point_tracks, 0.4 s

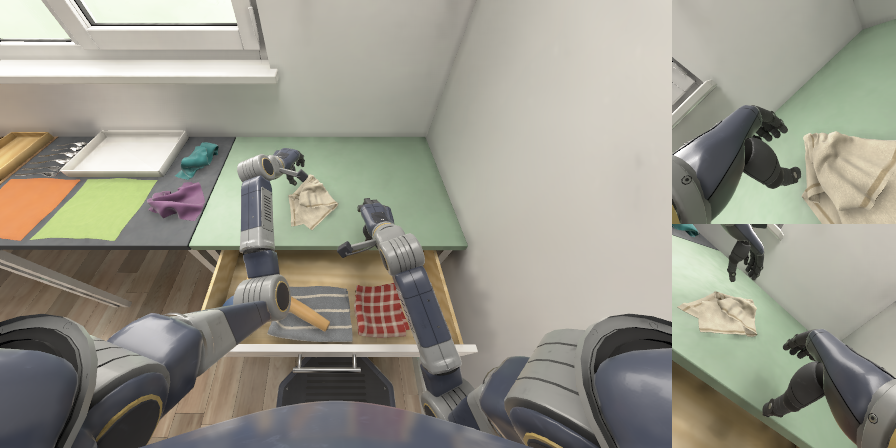R 84 5 653, -4 26 96, -13 -96 26, 90, tips 15 -5 124, 21 99 126, 4 99 125, -12 99 122, -28 100 105. L -133 -176 772, 9 28 96, -24 94 -25, 58, tips 15 -10 124, 21 -83 126, 4 -83 126, -13 -84 121, -28 -86 109. Base. Head 0 54. Camera 1426, 0 -58 -81
0: (372.3, 212.1, 0.537)
1: (367.1, 243.3, 0.639)
2: (360.8, 207.2, 0.667)
3: (0.015, -0.005, 0.124)
4: (0.021, 0.099, 0.126)
5: (0.004, 0.099, 0.125)
6: (-0.012, 0.099, 0.122)
7: (-0.028, 0.100, 0.105)
10: (286.0, 151.8, 0.657)
11: (293.3, 182.0, 0.763)
12: (299.8, 162.1, 0.782)
13: (0.015, -0.010, 0.124)
14: (0.021, -0.083, 0.126)
15: (0.004, -0.083, 0.126)
16: (-0.013, -0.084, 0.121)
17: (-0.028, -0.086, 0.109)
base: (0.000, 0.000, 0.000)
head: (0.000, 0.948)

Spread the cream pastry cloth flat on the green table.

0: (353.5, 214.2, 0.551)
1: (351.3, 245.2, 0.652)
2: (344.7, 207.8, 0.681)
3: (0.015, -0.009, 0.124)
4: (0.021, 0.102, 0.126)
5: (0.004, 0.103, 0.125)
6: (-0.012, 0.103, 0.122)
7: (-0.028, 0.102, 0.104)
10: (273.5, 155.8, 0.631)
11: (282.2, 188.2, 0.735)
12: (291.1, 164.4, 0.757)
13: (0.015, -0.003, 0.124)
14: (0.021, -0.090, 0.126)
15: (0.004, -0.090, 0.126)
16: (-0.013, -0.091, 0.121)
17: (-0.027, -0.091, 0.108)
